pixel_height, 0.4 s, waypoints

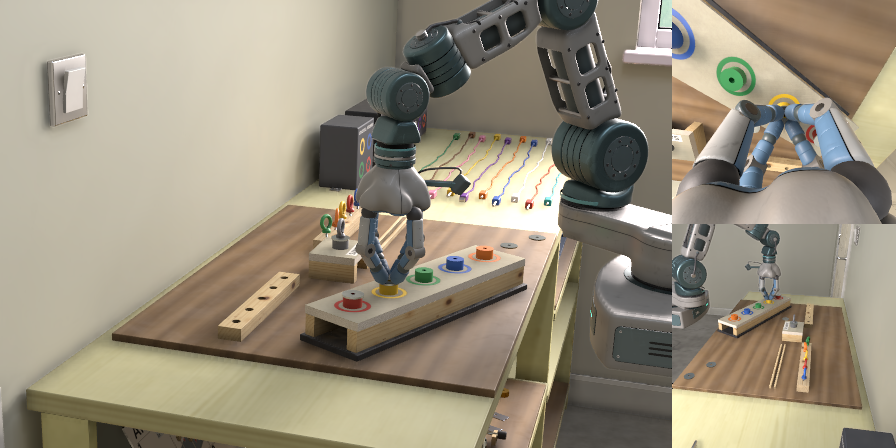R 93 510 1517, 0 100 0, -77 0 -64, 10, tips 0 -13 158, 15 0 157, 0 15 159, -14 0 159. Base. Camera 614, 1 28 96, 100 -3 0

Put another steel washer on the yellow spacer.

R389269103500500500526t500486500i512500500m500512499r487500499 B500500500
